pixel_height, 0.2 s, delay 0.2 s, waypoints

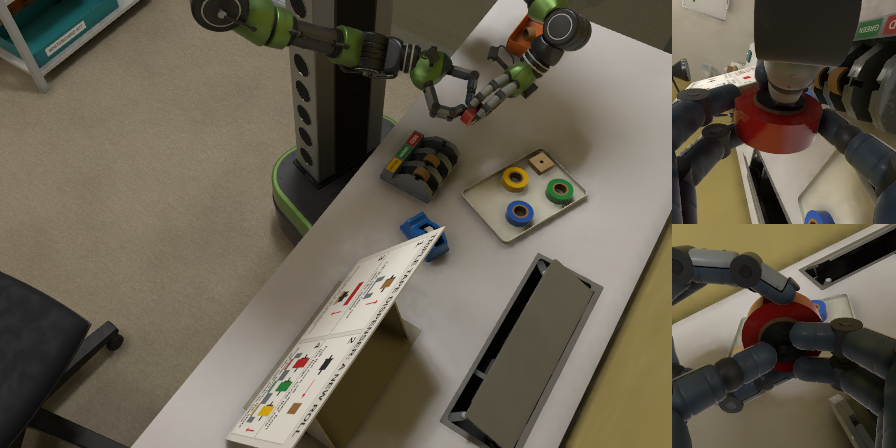R 269 978 892, 64 25 -72, -76 24 -60, 8, tips 0 -13 129, 12 12 131, -12 12 130. L 284 983 884, -76 24 -60, 2 94 35, 41, tips 0 28 144, 12 -35 147, -12 -24 145. Base. Camera 1127, 0 85 53, 100 0 0

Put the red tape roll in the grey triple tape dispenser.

R470111146500500500501t500500500i500500500m500500500 L475113144500501501484t500487496i500520496m500500501 B501500500
